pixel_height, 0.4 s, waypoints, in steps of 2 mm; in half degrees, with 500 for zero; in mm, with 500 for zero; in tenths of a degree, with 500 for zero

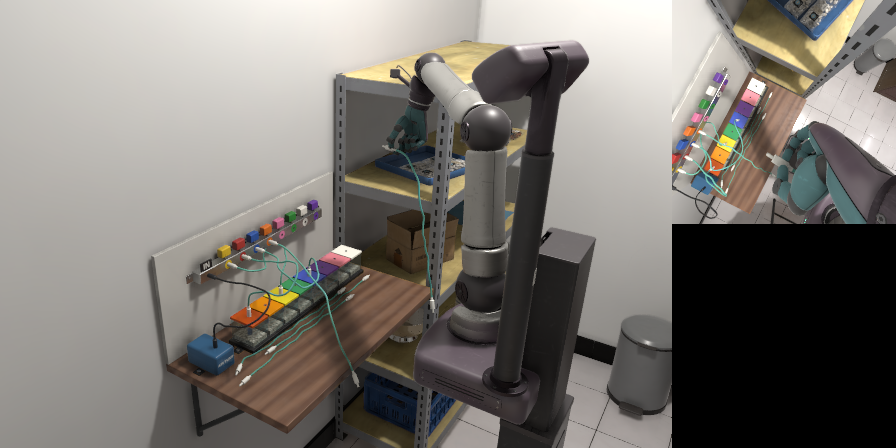R 146 484 1546, -61 68 -41, 39 71 59, 1, tips 18 35 106, 19 56 107, 6 45 62, -10 43 55, -22 42 50. Base. Camera 1854, 0 41 91, 100 0 0

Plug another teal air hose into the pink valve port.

R394147691500500500499t501505498i502493495m500499501r500499500l500500500 B500500500
